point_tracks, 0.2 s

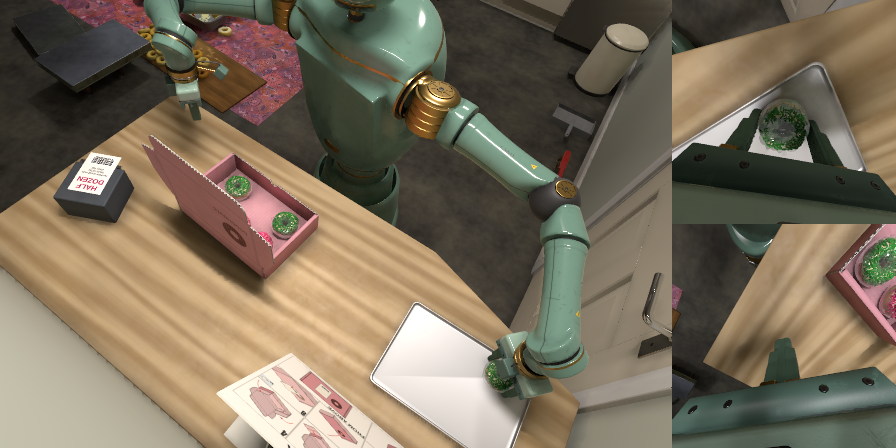R -354 -277 1026, -8 52 85, 27 83 -48, 0. L 344 315 843, -9 52 85, 21 84 -50, 62. Base. Camera 873, 8 -52 -85
0: (183.8, 74.2, 0.924)
1: (194.7, 110.8, 1.031)
2: (195.6, 116.4, 1.021)
10: (528.8, 360.8, 0.741)
11: (508.6, 395.0, 0.822)
12: (492.4, 354.4, 0.863)
base: (0.000, 0.000, 0.000)

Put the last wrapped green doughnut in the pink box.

0: (183.7, 74.2, 0.924)
1: (194.7, 110.8, 1.031)
2: (195.5, 116.4, 1.021)
10: (528.6, 361.3, 0.740)
11: (508.0, 394.4, 0.823)
12: (492.6, 355.7, 0.862)
